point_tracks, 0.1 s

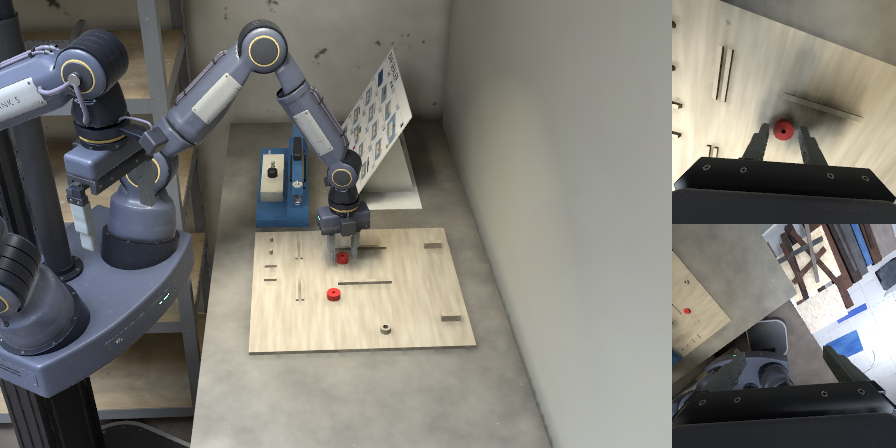R -294 -8 1106, -1 83 56, -45 50 -74, 110. L 16 66 1863, -1 82 57, 96 -14 22, 41. Base. Camera 1138, 0 -83 -56
0: (104.8, 139.0, 1.038)
1: (148.0, 194.3, 1.154)
2: (86.0, 241.8, 1.058)
10: (342.8, 208.1, 1.795)
11: (354.9, 249.8, 1.870)
12: (329.1, 253.9, 1.856)
base: (0.000, 0.000, 0.000)

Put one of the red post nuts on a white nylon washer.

0: (104.7, 139.0, 1.038)
1: (148.1, 194.3, 1.154)
2: (86.1, 241.9, 1.058)
10: (342.7, 211.1, 1.799)
11: (354.9, 252.6, 1.874)
12: (329.1, 256.6, 1.860)
